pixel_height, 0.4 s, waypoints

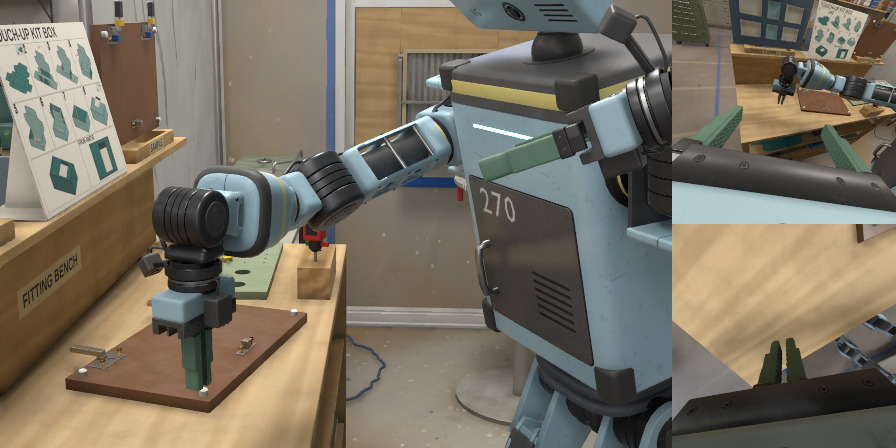R -172 450 1001, 1 100 -1, 46 0 89, 8. L 170 138 815, -82 39 42, 46 1 89, 110. Base. Camera 600, 0 24 97, 100 0 0

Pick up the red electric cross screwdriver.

R202371152500500500501 L513157461 B500500500
